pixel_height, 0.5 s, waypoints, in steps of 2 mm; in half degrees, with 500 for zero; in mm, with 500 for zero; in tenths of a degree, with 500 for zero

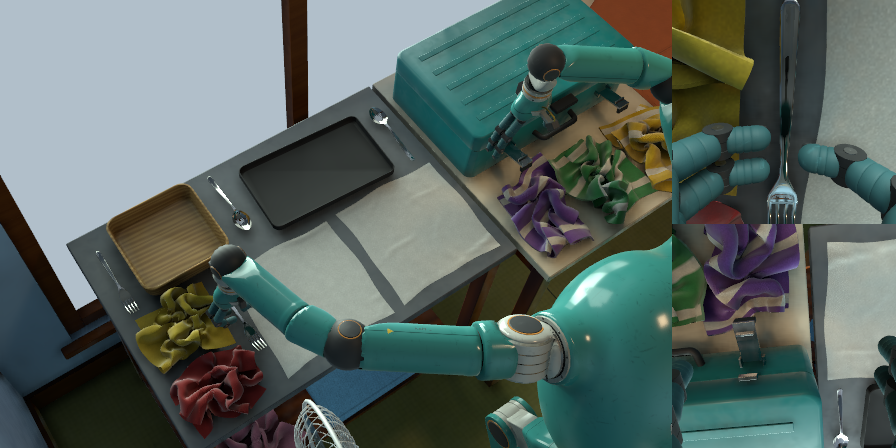R 436 1442 1118, 0 100 0, -86 0 -52, 126, tips 0 -75 146, 12 74 147, -12 74 147. L -180 1673 793, -1 100 1, 83 0 56, 17, tips 0 18 130, 12 -16 131, -12 -16 131. Base. Camera 2466, 2 85 52, 100 -2 0

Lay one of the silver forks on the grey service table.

R520135512 L237316388500500500501t500500500i500500500m500500500 B500500500
